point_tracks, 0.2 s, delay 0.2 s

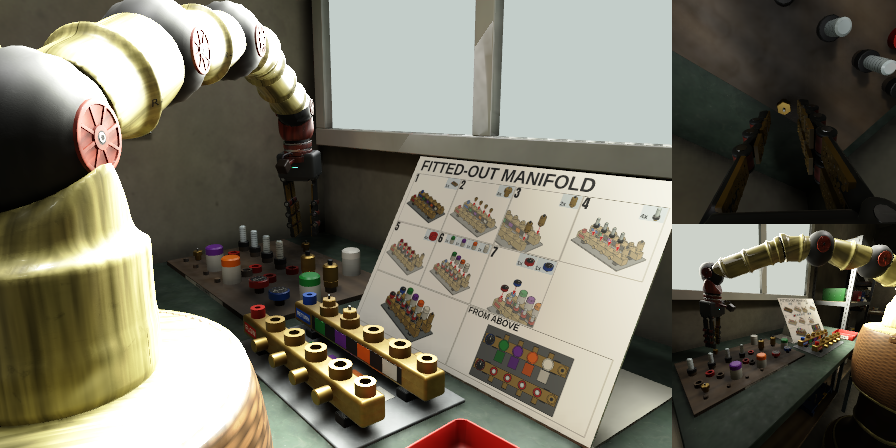R -72 6 1289, 6 94 33, -94 -5 33, 34. Base. Camera 1215, -3 -97 -22
0: (300.2, 176.4, 1.249)
1: (315.2, 226.3, 1.280)
2: (294.0, 225.1, 1.298)
base: (0.000, 0.000, 0.000)

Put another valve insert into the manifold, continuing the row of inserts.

0: (300.2, 180.5, 1.252)
1: (315.2, 230.2, 1.283)
2: (294.0, 228.9, 1.301)
